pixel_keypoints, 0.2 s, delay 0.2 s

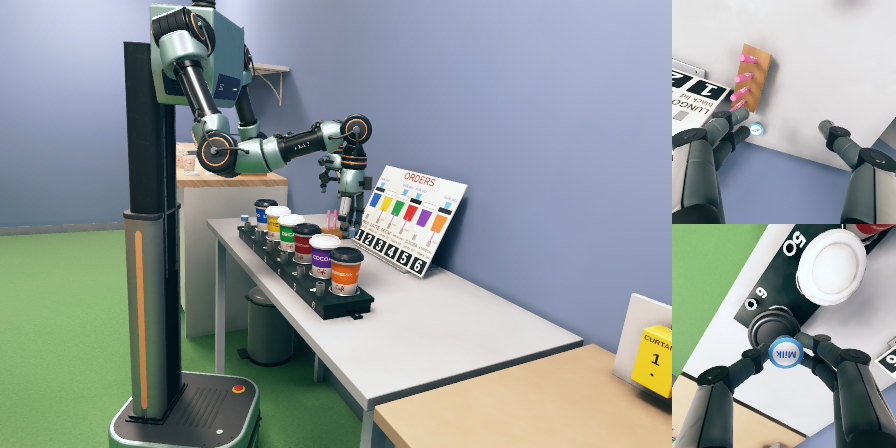R 30 14 1061, -7 97 24, 34 -21 92, 23, tips 0 -20 145, 12 20 146, -12 20 146. L -14 -123 1706, -7 97 25, -71 -23 67, 76, tips 0 48 145, 12 -46 147, -12 -46 146. Base. Camera 459, 7 -97 -24

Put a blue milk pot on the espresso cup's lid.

R515442487510519494513515481t500503499i500497499m500497499 L498404501486447503505454498t500500500i500501500m500499500 B500500500
